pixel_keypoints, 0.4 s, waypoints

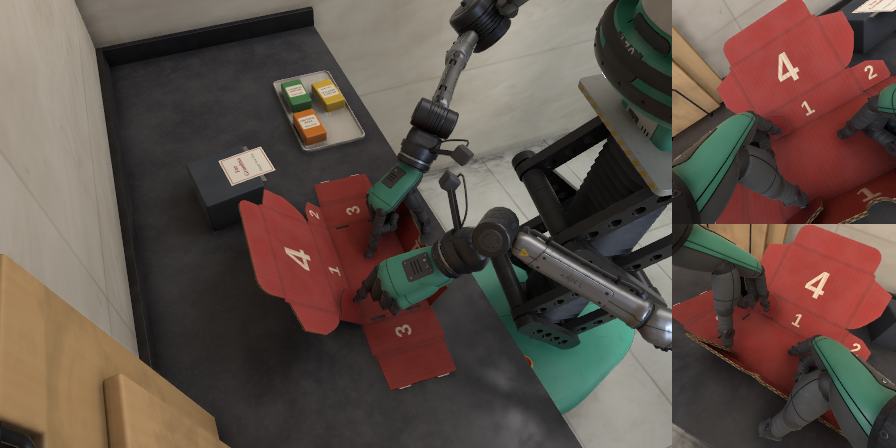R 111 30 904, 18 83 53, -89 36 -27, 71, tips 15 -10 122, 15 108 123, 6 44 74, -10 40 66, -21 39 59. L 87 108 819, -10 47 88, 96 -19 21, 62, tips 15 5 125, 14 -100 125, 6 -43 74, -10 -40 66, -21 -39 60. Base. Camera 743, 0 -61 -79

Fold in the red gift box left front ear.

R552442509579515506543539513t497503501i497497500m500500499r500500500l501500499 L567554502571591500531605503t500492501i501509502m500500497r500500497l500499497 B500500500
